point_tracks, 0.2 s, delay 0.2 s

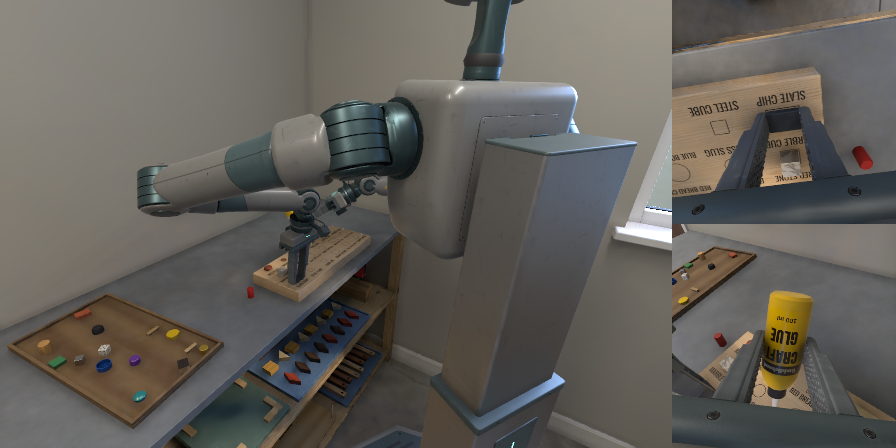R -122 -4 1133, -86 51 1, -6 -13 99, 42. L -119 159 1036, -13 88 45, -54 32 -78, 35. Base. Camera 614, 2 -92 -40
0: (329.5, 203.4, 1.132)
1: (297.9, 223.1, 1.103)
2: (298.7, 220.6, 1.164)
10: (299.0, 241.4, 0.982)
11: (289.9, 279.6, 1.014)
12: (301.3, 271.6, 1.057)
base: (0.000, 0.000, 0.000)

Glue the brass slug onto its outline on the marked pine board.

0: (329.5, 203.3, 1.132)
1: (297.9, 222.9, 1.105)
2: (298.7, 220.6, 1.162)
10: (298.9, 241.6, 0.982)
11: (288.8, 280.5, 1.011)
12: (302.3, 271.1, 1.062)
